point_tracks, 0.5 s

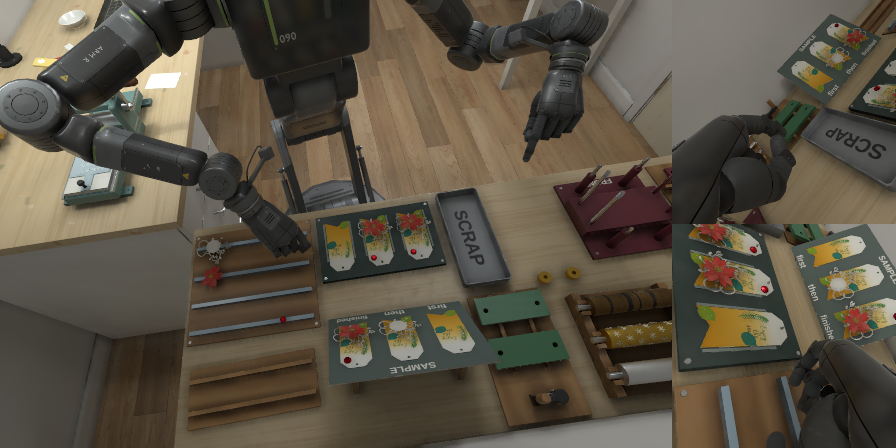R -108 42 801, 5 48 88, 83 47 -31, 30, tips 16 16 107, 16 78 108, 6 43 74, -9 40 66, -21 39 60. L 409 -170 733, 0 71 70, 32 -67 67, 0, tips 33 -78 94, 29 -110 122, 6 -40 64, -10 -38 59, -22 -38 55. Base. Camera 747, -9 -50 -86
0: (277.0, 215.3, 0.695)
1: (278.8, 236.4, 0.808)
2: (296.0, 247.0, 0.793)
3: (0.016, 0.016, 0.107)
4: (0.016, 0.078, 0.108)
5: (0.006, 0.043, 0.074)
6: (-0.009, 0.040, 0.066)
7: (-0.021, 0.039, 0.060)
10: (557.2, 84.2, 0.649)
11: (531.5, 138.8, 0.740)
12: (532.1, 143.7, 0.727)
13: (0.033, -0.078, 0.094)
14: (0.029, -0.110, 0.122)
15: (0.006, -0.040, 0.064)
16: (-0.010, -0.038, 0.059)
17: (-0.022, -0.038, 0.055)
base: (0.000, 0.000, 0.000)

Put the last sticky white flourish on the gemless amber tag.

0: (228.4, 213.3, 0.708)
1: (244.7, 231.2, 0.825)
2: (248.5, 249.3, 0.800)
3: (0.016, 0.017, 0.107)
5: (0.006, 0.043, 0.073)
7: (-0.021, 0.039, 0.059)
10: (557.2, 84.1, 0.649)
11: (531.5, 138.7, 0.740)
12: (532.1, 143.6, 0.727)
14: (0.029, -0.109, 0.121)
